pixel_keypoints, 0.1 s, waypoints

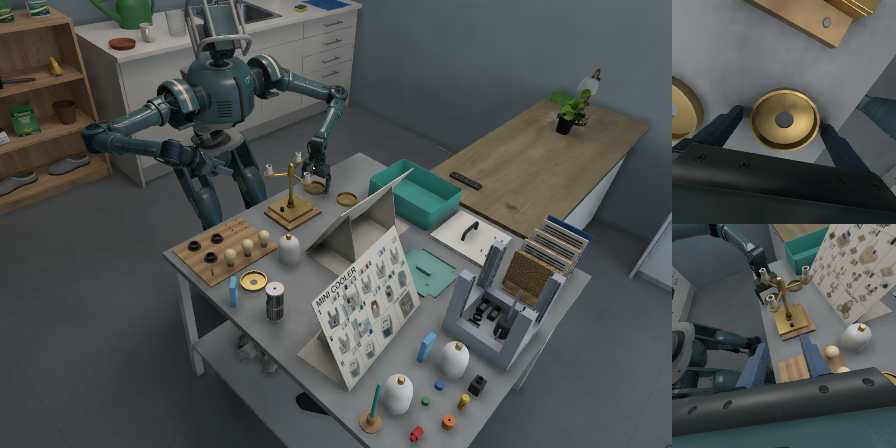R -376 -189 1587, 58 15 80, 63 54 -56, 45. L -90 -165 2046, -8 77 63, -84 -40 37, 109. Base. Camera 1193, 8 -77 -63

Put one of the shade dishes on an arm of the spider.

R360402500384409500394422500 L480408501467435501491451501 B500500500
